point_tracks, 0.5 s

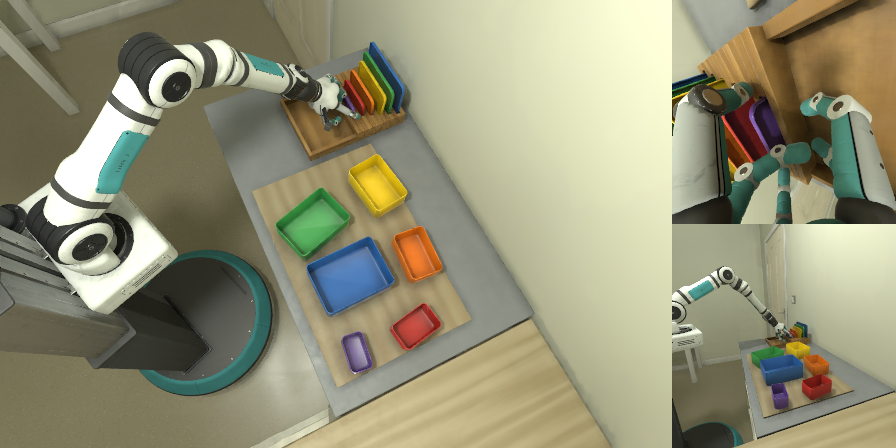R 18 -373 1256, 53 -2 85, -67 -63 40, 105, tips 0 -68 147, 43 -14 147, 27 37 147, -40 55 147, 17 6 113. Base. Camera 1104, 2 -35 -94
0: (319.0, 93.6, 1.154)
1: (354.5, 113.7, 1.231)
2: (327.6, 93.2, 1.281)
3: (0.000, -0.068, 0.147)
4: (0.043, -0.014, 0.147)
5: (0.027, 0.037, 0.147)
6: (-0.040, 0.055, 0.147)
7: (0.017, 0.006, 0.113)
base: (0.000, 0.000, 0.000)

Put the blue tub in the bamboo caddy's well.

0: (316.3, 82.5, 1.106)
1: (353.3, 104.1, 1.183)
2: (325.5, 83.2, 1.233)
3: (0.000, -0.069, 0.147)
4: (0.042, -0.014, 0.147)
5: (0.027, 0.036, 0.147)
7: (0.018, 0.006, 0.114)
